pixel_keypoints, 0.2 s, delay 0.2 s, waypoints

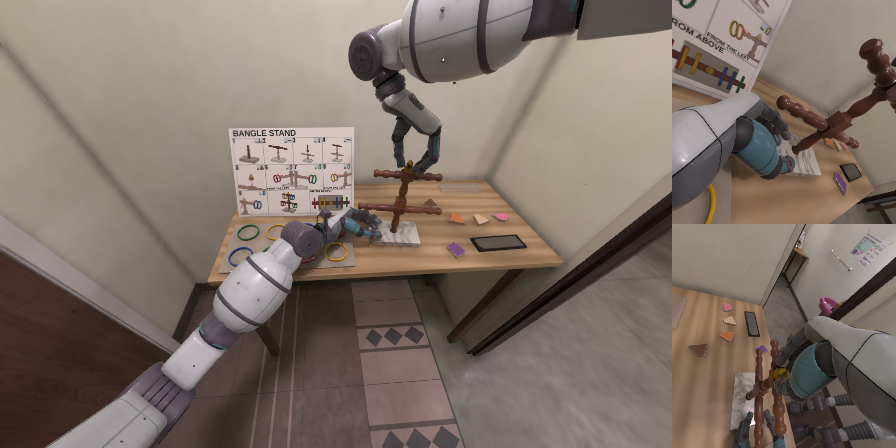R 189 -157 576, 0 72 69, 85 36 -38, 20, tips 21 38 153, 34 79 154, 9 77 153. L 124 15 714, 94 28 19, -2 60 -80, 30, tips 22 -33 153, 34 -83 155, 9 -83 154. Base. Camera 555, 0 -72 -70

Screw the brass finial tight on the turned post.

R584334503563405505582412500t500496500i500503500m500506501 L503490504538516499537498510t500500500i500500500m499497501
